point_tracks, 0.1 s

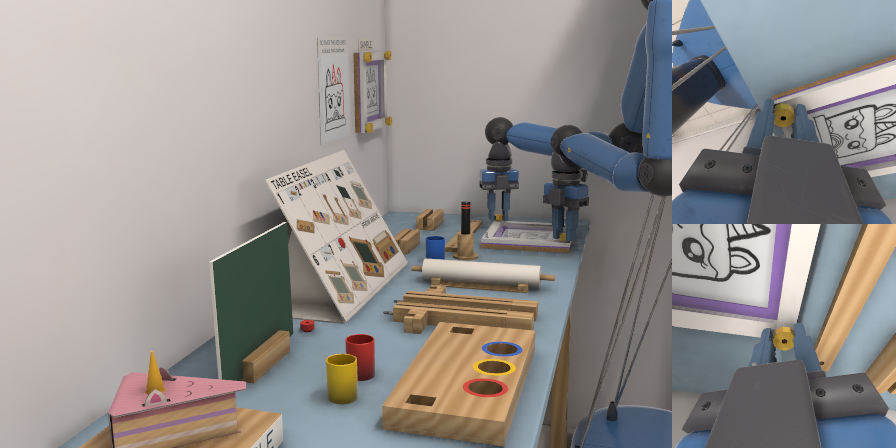R 435 -24 2156, 3 98 22, -100 3 0, 26. L 545 25 1922, 3 98 22, -63 -15 76, 25. Base. Camera 505, -3 -98 -22
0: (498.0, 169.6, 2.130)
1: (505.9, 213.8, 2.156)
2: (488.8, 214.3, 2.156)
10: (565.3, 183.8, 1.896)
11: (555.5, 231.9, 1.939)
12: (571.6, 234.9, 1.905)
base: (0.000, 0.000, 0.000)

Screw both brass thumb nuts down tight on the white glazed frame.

0: (498.1, 170.0, 2.130)
1: (501.0, 214.7, 2.151)
2: (493.8, 214.1, 2.161)
10: (564.3, 184.7, 1.897)
11: (560.7, 233.3, 1.933)
12: (564.5, 235.2, 1.914)
